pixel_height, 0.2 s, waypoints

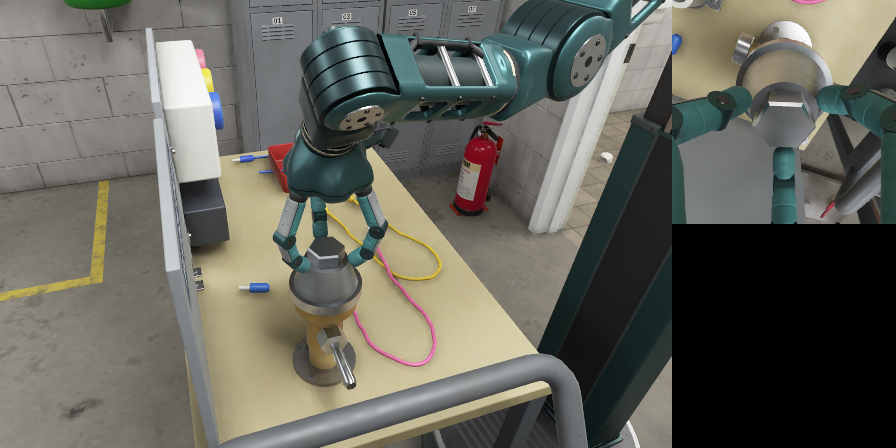R -2 375 452, 0 100 0, 22 0 -98, 54, tips 0 -35 152, 31 18 152, -30 18 152. Camera 583, 2 60 80, 100 -3 0

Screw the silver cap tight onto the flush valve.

R325247209500456500489t500505499i492495498m508496498
